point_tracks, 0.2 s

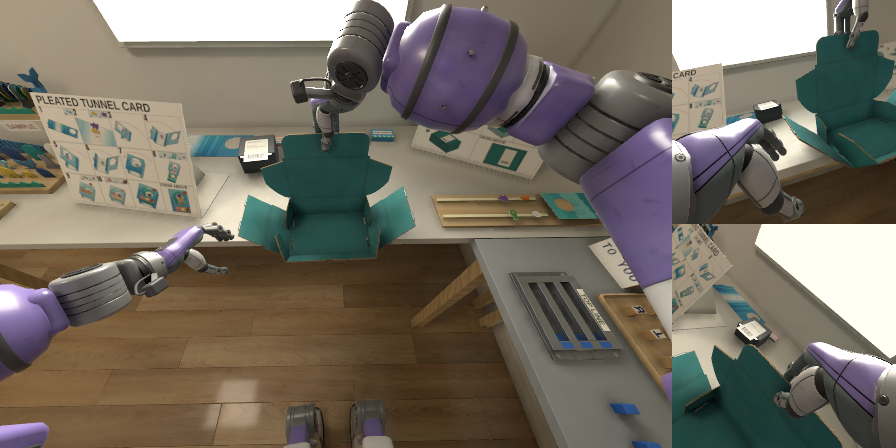R -21 -171 484, -1 59 81, -34 -76 55, 0, tips 19 44 122, 22 58 126, 3 53 125, -12 49 122. L -260 67 523, 43 34 84, 6 91 -40, 65, tips 15 -7 124, 21 -87 125, 4 -87 125, -12 -87 122. Base. Camera 1328, 0 -59 -80
0: (323.0, 83.2, 0.387)
1: (326.6, 146.6, 0.478)
2: (323.6, 141.4, 0.489)
3: (0.019, 0.044, 0.122)
4: (0.022, 0.058, 0.126)
5: (0.003, 0.053, 0.125)
6: (-0.012, 0.049, 0.122)
10: (170.4, 236.8, 0.423)
11: (221.2, 269.8, 0.506)
12: (226.4, 234.7, 0.540)
13: (0.015, -0.007, 0.124)
14: (0.021, -0.087, 0.125)
15: (0.004, -0.087, 0.125)
16: (-0.012, -0.087, 0.122)
base: (0.000, 0.000, 0.000)

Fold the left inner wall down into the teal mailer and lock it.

0: (322.3, 86.4, 0.391)
1: (326.1, 149.0, 0.481)
2: (323.2, 143.8, 0.493)
3: (0.025, 0.073, 0.105)
4: (0.021, 0.044, 0.121)
5: (0.005, 0.045, 0.121)
6: (-0.012, 0.047, 0.120)
10: (170.5, 237.0, 0.424)
11: (221.4, 269.6, 0.508)
12: (226.4, 234.6, 0.541)
14: (0.021, -0.086, 0.125)
